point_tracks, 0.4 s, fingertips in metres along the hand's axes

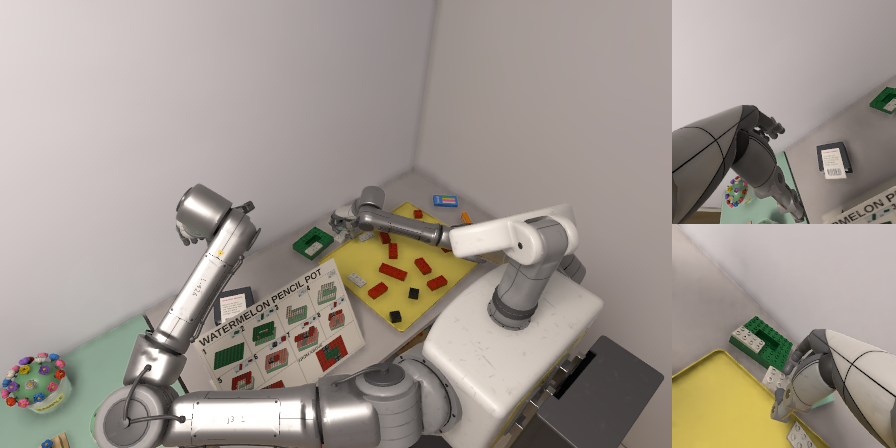R 24 41 1492, 2 74 67, -79 -40 46, 13, tips 16 31 123, 18 71 124, 7 49 68, -11 46 60. L -288 62 931, 1 74 68, 63 52 -58, 104, tips 9 10 133, 25 -112 135, 6 -113 135, -11 -113 131. Base. Camera 1913, -1 -73 -68
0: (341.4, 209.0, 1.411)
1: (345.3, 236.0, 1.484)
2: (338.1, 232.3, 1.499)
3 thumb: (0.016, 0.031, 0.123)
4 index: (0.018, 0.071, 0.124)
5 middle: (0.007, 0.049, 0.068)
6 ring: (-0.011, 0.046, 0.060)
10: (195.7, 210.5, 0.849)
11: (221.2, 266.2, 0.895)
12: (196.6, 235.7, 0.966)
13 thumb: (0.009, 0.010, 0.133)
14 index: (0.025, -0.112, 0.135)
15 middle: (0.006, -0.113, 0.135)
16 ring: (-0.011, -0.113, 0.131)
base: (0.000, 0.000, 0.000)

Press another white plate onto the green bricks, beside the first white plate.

0: (322.5, 209.0, 1.434)
1: (325.8, 234.7, 1.511)
2: (321.6, 232.4, 1.520)
3 thumb: (0.017, 0.042, 0.119)
4 index: (0.019, 0.060, 0.119)
5 middle: (0.007, 0.048, 0.069)
6 ring: (-0.011, 0.045, 0.061)
10: (195.3, 210.8, 0.849)
11: (220.8, 266.4, 0.895)
12: (196.3, 235.9, 0.966)
